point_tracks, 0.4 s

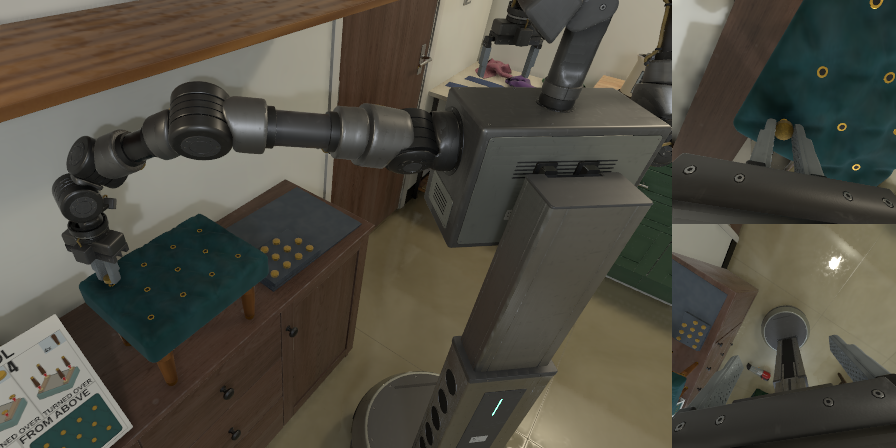R 424 -385 1115, -6 77 64, 99 -4 14, 110. L -490 110 949, -6 77 64, 96 22 -18, 22. Base. Camera 970, 6 -77 -64
0: (518.4, 20.5, 1.039)
1: (478.6, 70.6, 1.106)
2: (526.7, 71.1, 1.124)
10: (91.1, 232.2, 0.873)
11: (116.0, 276.6, 0.946)
12: (99.1, 271.9, 0.953)
base: (0.000, 0.000, 0.000)

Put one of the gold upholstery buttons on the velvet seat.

0: (518.4, 20.5, 1.039)
1: (478.7, 70.6, 1.106)
2: (526.7, 71.1, 1.125)
10: (92.3, 235.6, 0.878)
11: (112.6, 278.2, 0.953)
12: (104.5, 276.0, 0.956)
